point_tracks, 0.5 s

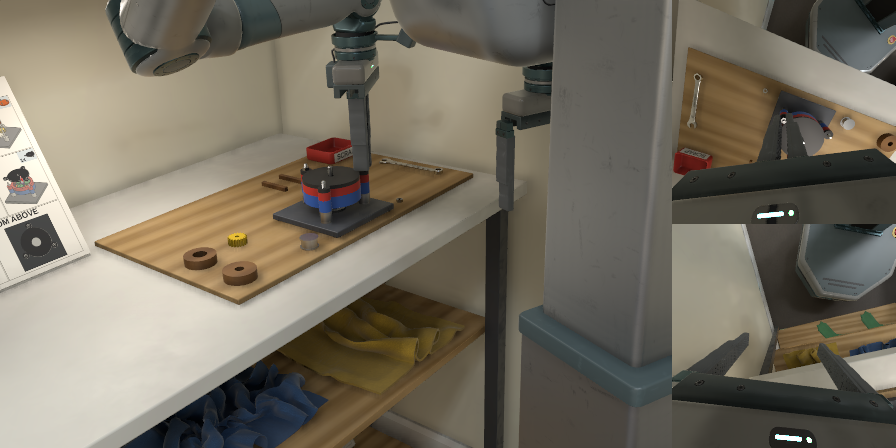R 325 -50 1230, 7 92 39, -89 23 -39, 128. L 42 -101 1241, 7 92 39, -21 39 -89, 9. Base. Camera 486, -7 -92 -39
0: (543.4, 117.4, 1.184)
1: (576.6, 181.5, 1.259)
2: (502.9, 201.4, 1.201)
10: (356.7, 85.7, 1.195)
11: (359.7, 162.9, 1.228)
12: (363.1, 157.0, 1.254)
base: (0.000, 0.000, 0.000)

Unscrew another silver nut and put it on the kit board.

0: (543.4, 117.4, 1.184)
1: (576.6, 181.4, 1.259)
2: (502.9, 201.4, 1.201)
10: (356.6, 86.4, 1.195)
11: (356.8, 165.1, 1.222)
12: (364.7, 156.1, 1.261)
